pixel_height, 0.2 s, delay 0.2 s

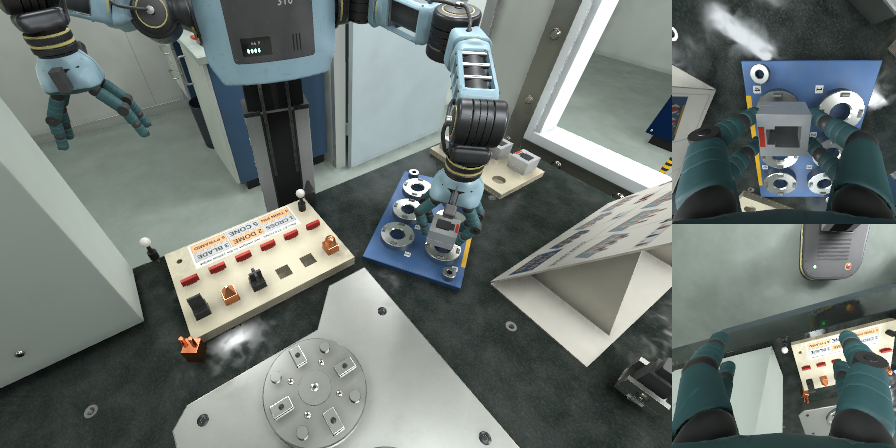R -425 296 536, 0 100 0, 96 0 29, 112, tips 19 -66 131, 19 66 131, -19 66 131, -19 -66 131. L 199 461 438, 0 100 1, -91 0 42, 45, tips 19 30 130, 19 -31 131, -19 -30 131, -19 30 131. Base. Camera 548, -2 71 70, 100 2 0

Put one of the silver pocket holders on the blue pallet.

R103130252500500500500 L447230077501499499486t500481495i500531489m500530489r500470489 B500500500
